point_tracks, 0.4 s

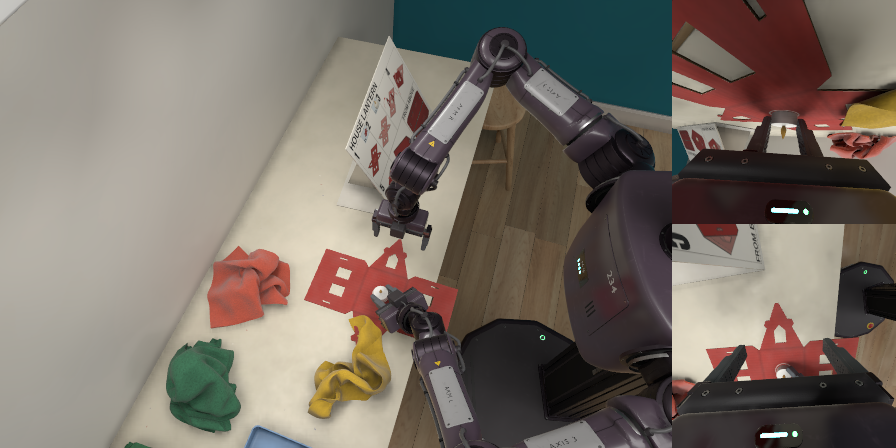R 160 35 1157, 7 51 86, 93 27 -24, 110. L 118 178 1174, -39 -24 89, -84 50 -23, 36. Base. Camera 1130, -7 -51 -86
0: (401.8, 211.4, 1.054)
1: (374.3, 229.9, 1.172)
2: (424.7, 244.5, 1.142)
10: (406.6, 313.3, 1.068)
11: (372.5, 299.4, 1.168)
12: (390.5, 287.6, 1.181)
base: (0.000, 0.000, 0.000)

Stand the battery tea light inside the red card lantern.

0: (401.6, 211.5, 1.054)
1: (379.8, 231.6, 1.169)
2: (418.6, 242.9, 1.145)
10: (406.4, 313.6, 1.069)
11: (365.9, 304.0, 1.165)
12: (396.8, 283.8, 1.187)
